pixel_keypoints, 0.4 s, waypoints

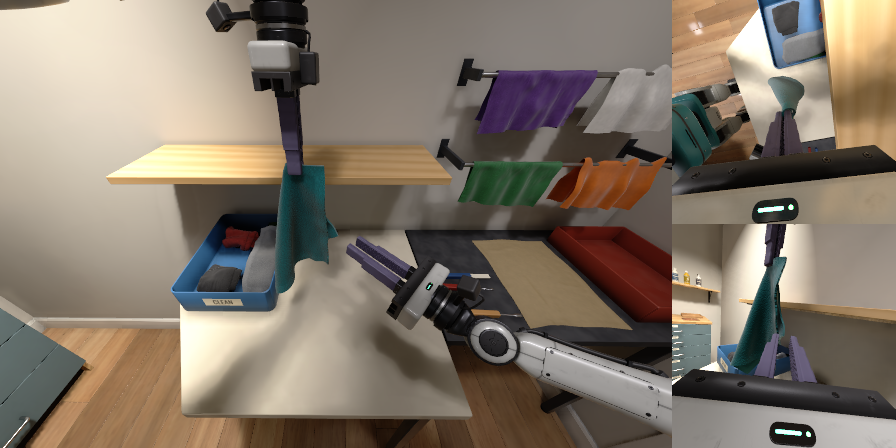R 44 48 463, -74 -50 46, 67 -45 59, 20. L -70 -101 390, 0 81 58, 9 -58 81, 3. Base. Head 0 38. Camera 576, 0 -79 -61

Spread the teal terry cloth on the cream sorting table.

R559573524505531524517516522 L451292500461410494457415505
